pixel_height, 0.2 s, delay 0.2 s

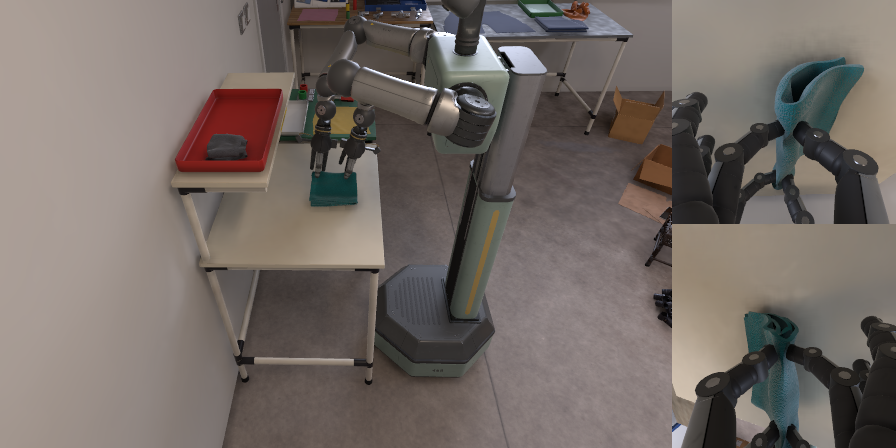R -91 948 1343, -16 93 -34, -3 34 94, 3, tips 0 -14 144, 23 78 145, 0 7 145, -23 77 145. L 19 950 1339, -27 96 -7, -2 -7 -100, 4, tips 0 17 143, 23 -78 145, 0 -4 146, -23 -78 145. Base. Camera 1039, -2 67 74, 100 2 0

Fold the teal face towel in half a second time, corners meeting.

R318171052535506499497t500521489i500501500m500469480r500501500 L346171050532509499496t500480491i500500500m500534475r500500500 B500500500
